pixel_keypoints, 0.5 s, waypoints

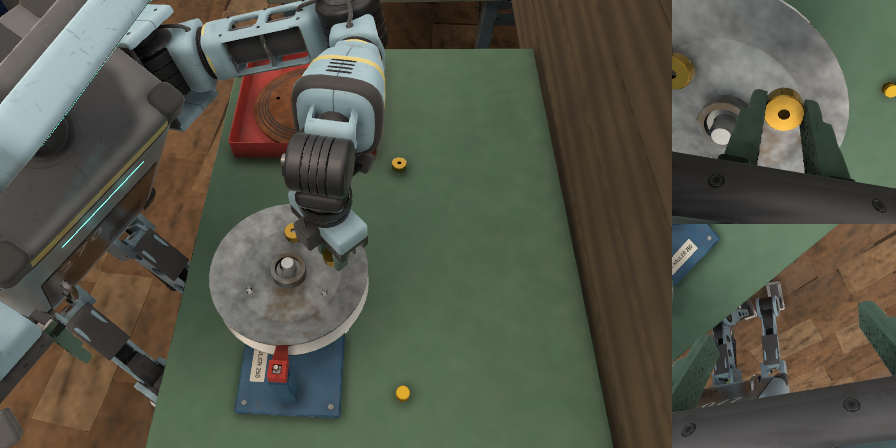R -298 179 534, 6 55 83, -49 74 -45, 110. L -5 44 799, 6 54 84, 63 63 -45, 27. Base. Camera 882, -6 -55 -84

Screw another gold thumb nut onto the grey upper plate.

R132707500 L475511471489583482478571466 B500500500
